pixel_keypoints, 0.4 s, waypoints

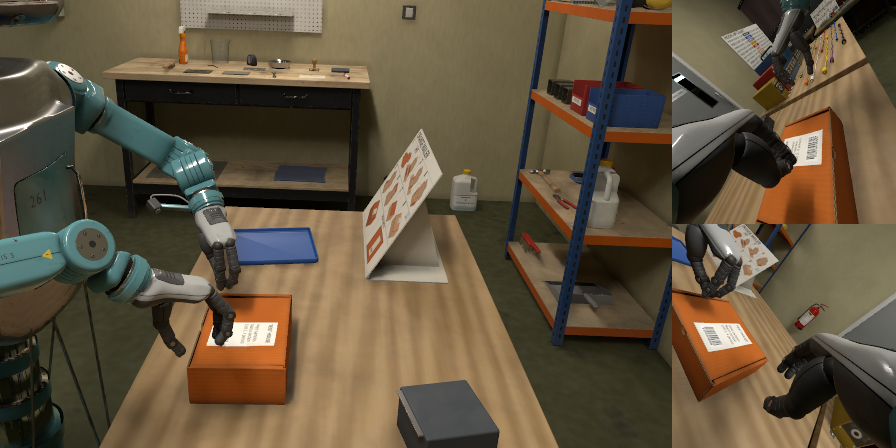R -198 167 883, 15 88 45, 90 -31 31, 40, tips 15 19 124, 21 74 126, 4 74 125. L -203 107 1098, 10 98 20, -56 -11 82, 0, tips 11 -42 120, 19 -44 123, 4 -47 124. Base. Camera 657, 4 -93 -38

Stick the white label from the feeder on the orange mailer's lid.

R340567500340684499383659501t499499500i500500500m500500500 L381466525387559527393562529t502508502i503495503m500497501 B500500500
